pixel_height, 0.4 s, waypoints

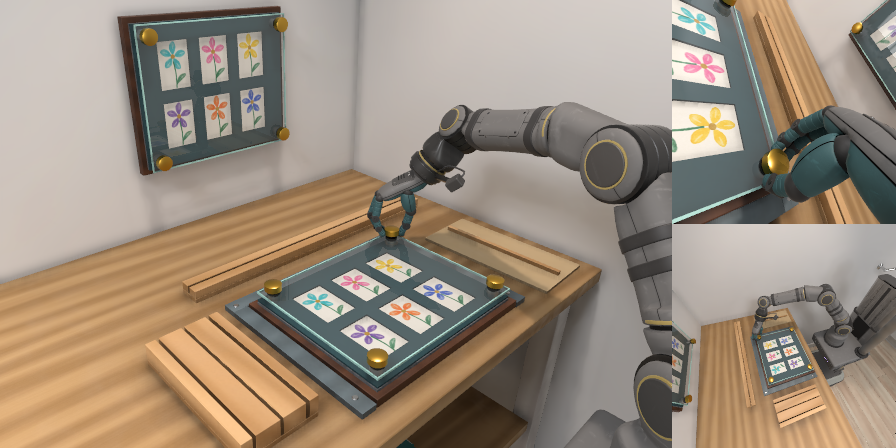R 110 460 883, 1 100 0, -99 1 14, 19, tips 11 23 104, 20 55 105, 5 55 104. Base. Camera 511, 1 45 89, 100 -2 0

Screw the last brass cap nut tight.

R391229051501600500484t504513496i499493498m500495498 B500500500
